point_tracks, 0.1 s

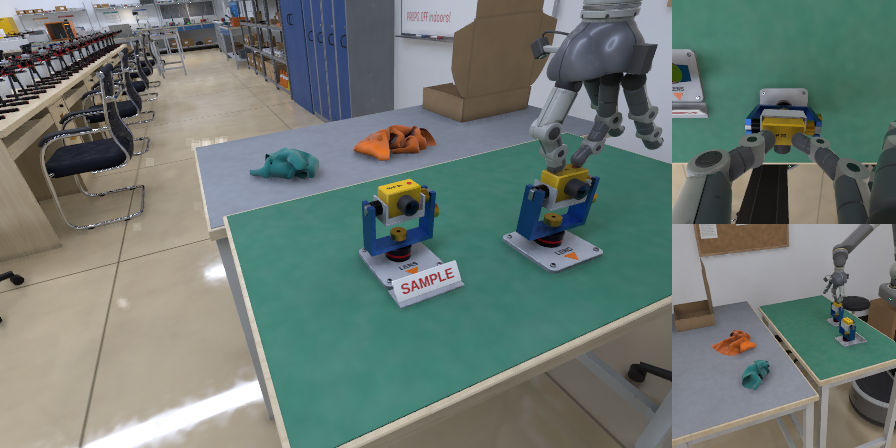R 345 -102 539, 7 85 52, 95 -23 23, 19, tips 0 -22 176, 30 122 159, 0 20 178, -30 120 161. Camera 384, -8 -85 -52
0: (593.1, 66.5, 0.477)
1: (558.5, 156.1, 0.535)
2: (579.4, 151.4, 0.544)
3: (0.000, -0.022, 0.176)
4: (0.030, 0.122, 0.159)
5: (0.000, 0.020, 0.178)
6: (-0.030, 0.120, 0.161)

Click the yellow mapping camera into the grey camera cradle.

0: (593.0, 70.8, 0.478)
1: (558.3, 159.7, 0.536)
2: (579.7, 154.8, 0.546)
3: (0.000, -0.023, 0.176)
4: (0.030, 0.125, 0.157)
6: (-0.030, 0.125, 0.157)
